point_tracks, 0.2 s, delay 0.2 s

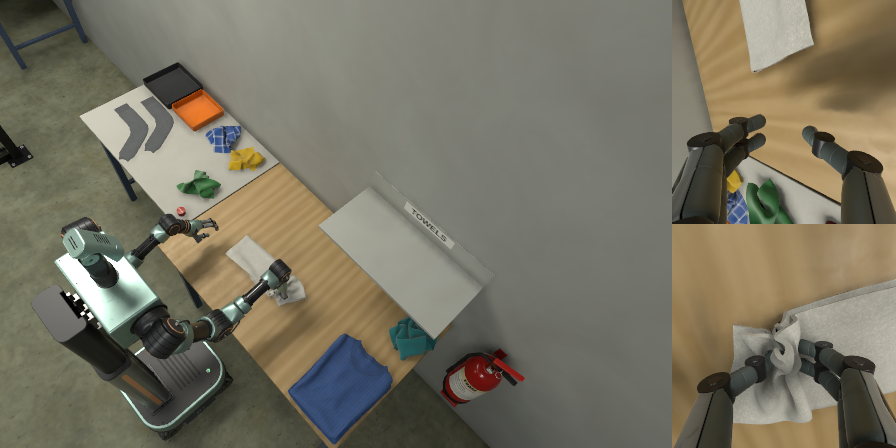R -251 297 2033, -12 48 87, -56 -76 34, 18, tips 0 -15 143, 12 21 145, -12 21 145. L -567 32 2082, 46 12 88, -71 64 29, 40, tips 0 29 146, 12 -28 147, -12 -28 147. Base. Camera 1944, 10 -50 -86
0: (278.6, 280.2, 1.929)
1: (280.4, 293.8, 2.027)
2: (275.9, 286.8, 2.040)
3: (0.000, -0.015, 0.143)
4: (0.012, 0.021, 0.145)
5: (-0.012, 0.021, 0.145)
10: (190.0, 227.0, 1.977)
11: (205.5, 234.3, 2.090)
12: (213.9, 225.9, 2.073)
13: (0.000, 0.029, 0.146)
14: (0.012, -0.028, 0.147)
15: (-0.012, -0.028, 0.147)
base: (0.000, 0.000, 0.000)

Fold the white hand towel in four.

0: (278.7, 279.6, 1.931)
1: (280.2, 293.5, 2.028)
2: (275.4, 285.1, 2.043)
3: (0.000, -0.020, 0.145)
4: (0.012, 0.022, 0.147)
5: (-0.012, 0.023, 0.147)
10: (190.9, 226.2, 1.977)
11: (206.0, 234.4, 2.090)
12: (214.6, 225.9, 2.074)
